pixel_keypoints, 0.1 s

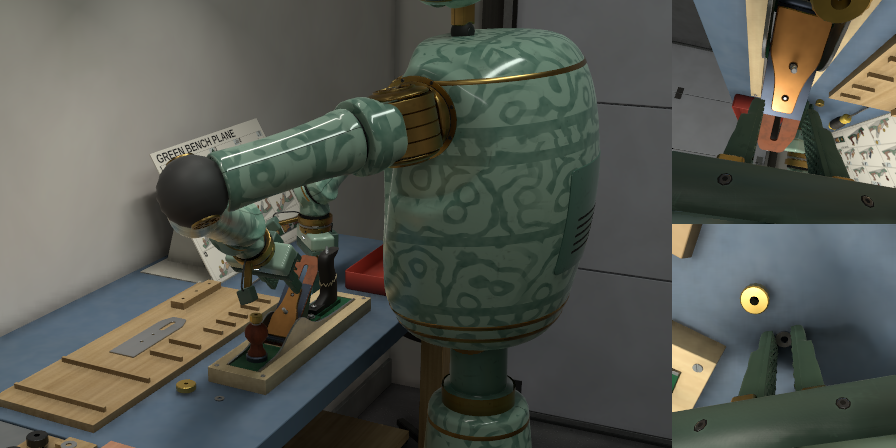R -43 126 2027, -1 96 29, -31 -28 91, 14. L -89 102 1714, 32 48 82, -90 -13 43, 36. Base. Camera 1616, 0 -95 -30

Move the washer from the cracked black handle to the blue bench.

R478508500480595502476588499 L423545506436588506463596506 B500500500
